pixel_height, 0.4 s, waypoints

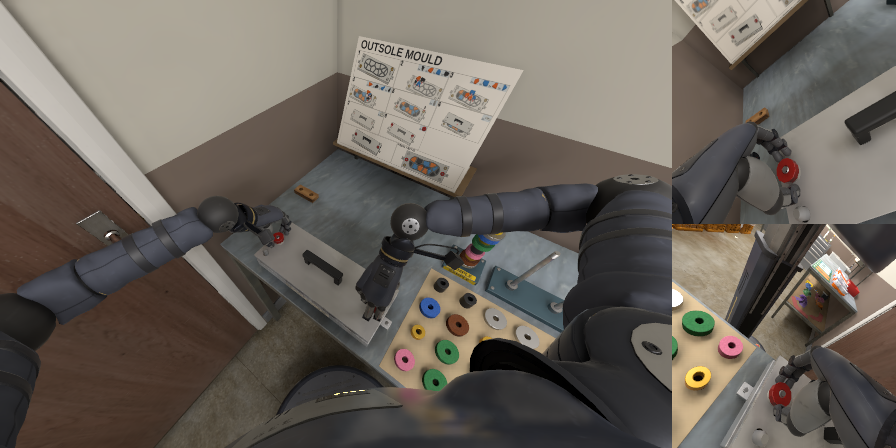R 100 551 187, 0 100 0, -55 0 -84, 23, tips 10 28 123, 23 66 125, 6 66 125, -10 41 57, -21 41 52. L -166 549 381, 0 100 0, -52 0 -85, 39, tips 15 -20 124, 24 -74 126, 6 -73 125, -10 -40 66, -21 -39 59. Base. Head -14 52. Camera 630, 0 79 61, 100 0 0

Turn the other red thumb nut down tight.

R377304079501517501485t514540481i497480493m499479490r499501499l500501499 L276236080501472500499t500500500i500500500m500501500r500500500l500500500 B500500500 E500500
